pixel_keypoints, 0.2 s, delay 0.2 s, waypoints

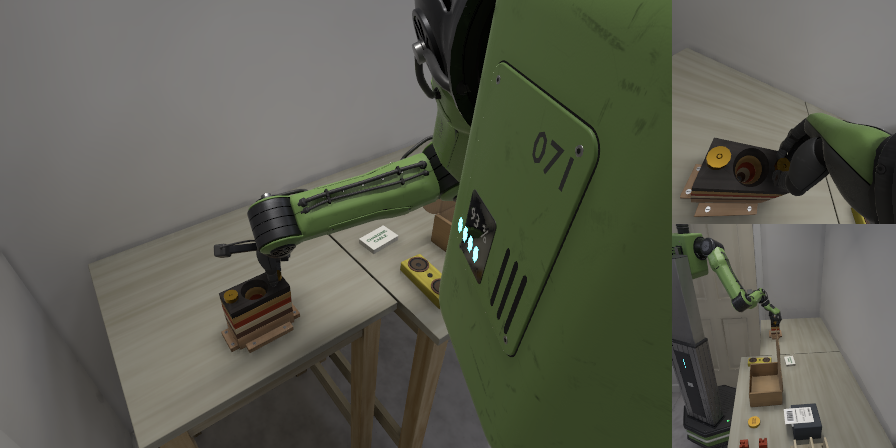R -120 97 785, 1 80 60, -19 -59 78, 16, tips 16 33 123, 23 63 124, 6 65 124, -10 43 56. Base. Camera 686, -2 -78 -62

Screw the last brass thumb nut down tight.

R431501501436580510440568495t499511496i500496499m501492498r500501499 B500500500
